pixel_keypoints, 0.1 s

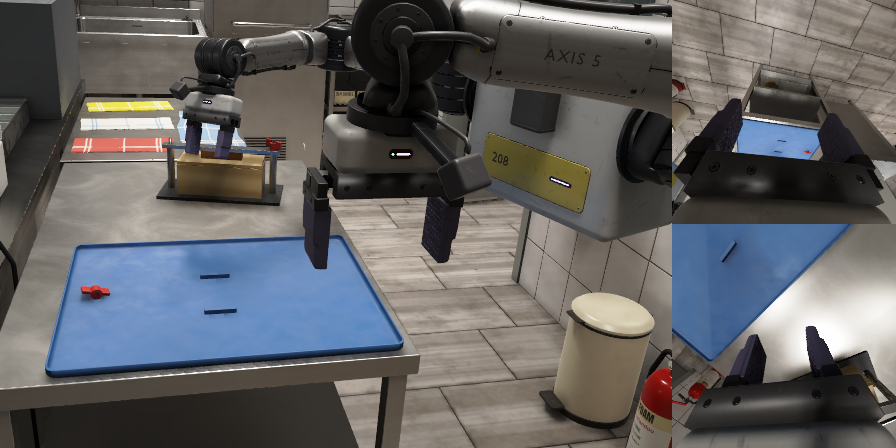R -242 -139 1311, -16 99 7, -94 -17 28, 51. L 35 16 578, -8 92 39, -96 3 -27, 94. Base. Camera 1415, 6 -92 -39

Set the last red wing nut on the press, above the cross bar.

R361313474371412469335406462 L556315500 B500500500
